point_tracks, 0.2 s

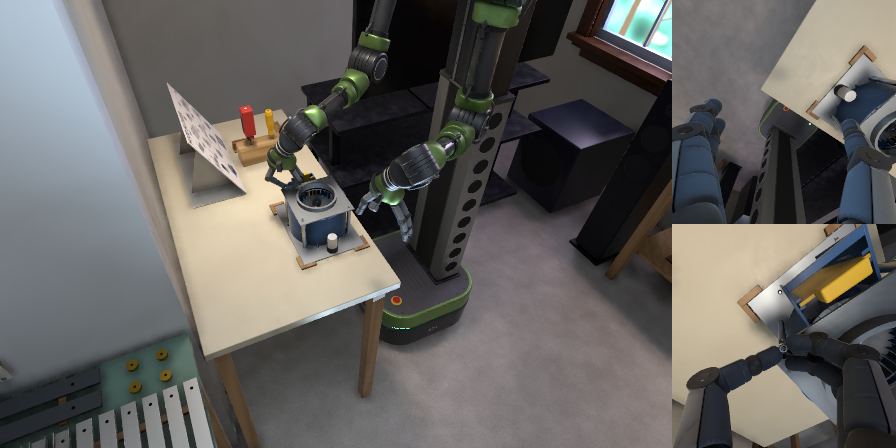R -161 -117 1441, 5 71 70, 99 4 -11, 2, tips 0 -10 129, 12 10 131, -12 8 130. L 125 -6 1172, -1 70 71, -81 -42 40, 126, tips 0 75 146, 12 -74 146, -12 -74 147. Base. Camera 1867, 1 -70 -71
0: (280.5, 157.3, 1.356)
1: (282.3, 187.1, 1.442)
2: (288.9, 187.4, 1.439)
3: (0.000, -0.010, 0.129)
4: (0.012, 0.010, 0.131)
5: (-0.012, 0.008, 0.130)
10: (386.2, 186.3, 1.087)
11: (359.0, 209.4, 1.202)
12: (406.1, 232.5, 1.143)
13: (0.000, 0.075, 0.146)
14: (0.012, -0.074, 0.146)
15: (-0.012, -0.074, 0.147)
base: (0.000, 0.000, 0.000)

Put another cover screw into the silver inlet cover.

0: (280.6, 157.4, 1.355)
1: (282.7, 187.3, 1.440)
2: (288.8, 187.4, 1.438)
3: (0.000, -0.009, 0.129)
4: (0.012, 0.008, 0.130)
10: (386.2, 186.3, 1.087)
11: (359.1, 209.4, 1.202)
12: (406.0, 232.5, 1.143)
